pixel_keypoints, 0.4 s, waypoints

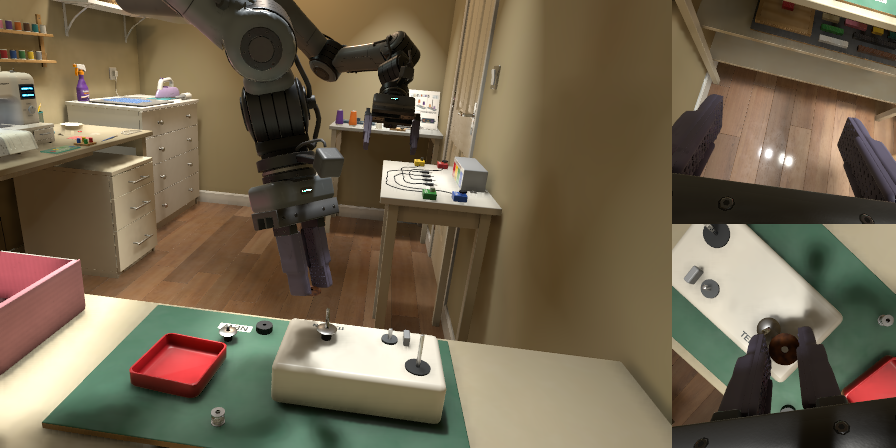R -31 69 547, 19 98 8, -69 19 -70, 24. L 120 -176 1007, -12 90 -42, -99 -12 3, 94. Base. Camera 1190, 7 -94 -33

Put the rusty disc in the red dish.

R343489498366632495332639522 L556317500 B500500500
